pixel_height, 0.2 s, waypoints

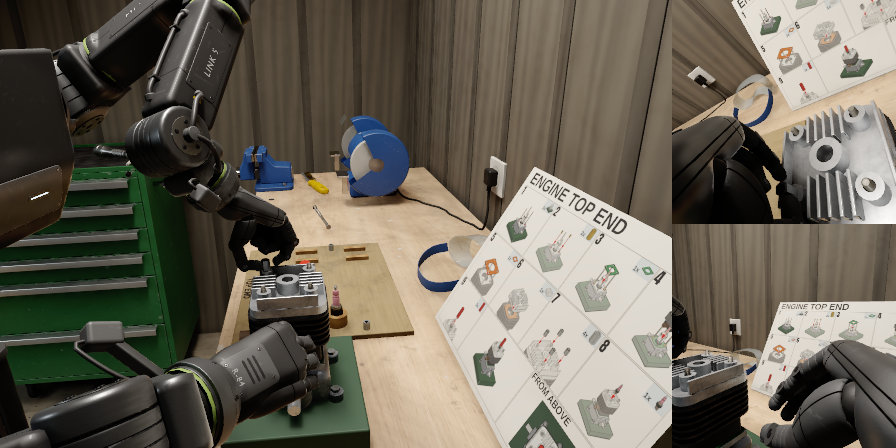R -73 287 399, -4 63 78, 87 -36 34, 11, tips 13 27 105, 18 51 105, 3 51 105, -10 52 102, -23 53 92. L -99 275 573, 0 100 0, -83 0 -56, 7, tips 15 -25 90, 15 -53 92, 5 -36 62, -8 -33 56, -18 -33 50. Base. Camera 462, -1 35 94, 100 4 0

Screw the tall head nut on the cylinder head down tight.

R270357175500500500500i500501500m500500500r500500500l500500500 L266267188500503500499t500501500i501505500m500500500l500500500 B500500500
